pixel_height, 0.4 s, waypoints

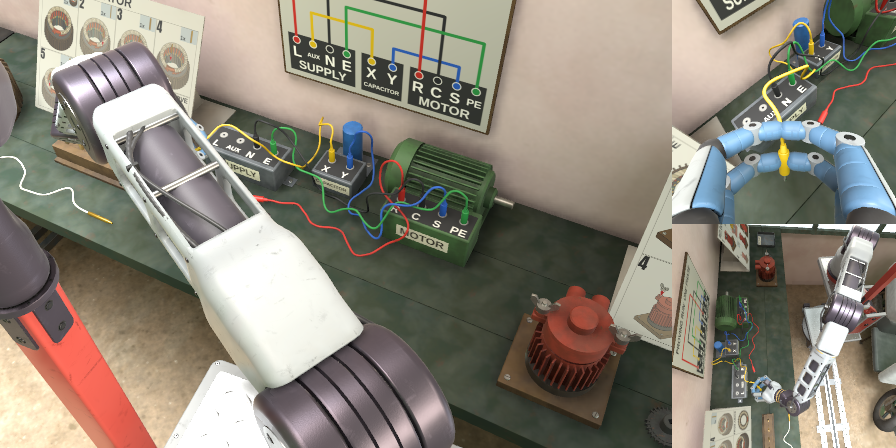R -270 852 909, 63 67 40, 37 20 -91, 0, tips 19 -6 129, 18 3 129, -18 10 129, -18 -11 129. Base. Camera 965, -2 76 65, 100 2 0

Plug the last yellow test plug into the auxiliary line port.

R221128124520477451500t499515488i500476480m500476482r500525483 B500500500
